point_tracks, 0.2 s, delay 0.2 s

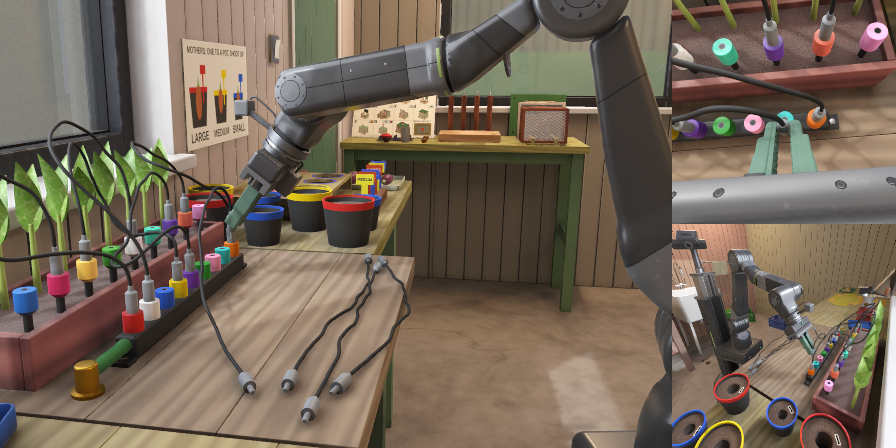R -152 -10 1014, -58 76 29, 20 -21 96, 11. Base. Camera 314, 0 -98 -22
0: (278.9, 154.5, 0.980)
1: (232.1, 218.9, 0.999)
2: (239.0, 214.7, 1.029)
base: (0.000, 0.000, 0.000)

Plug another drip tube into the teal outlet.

0: (276.3, 157.2, 0.980)
1: (231.0, 220.8, 1.005)
2: (235.4, 218.0, 1.024)
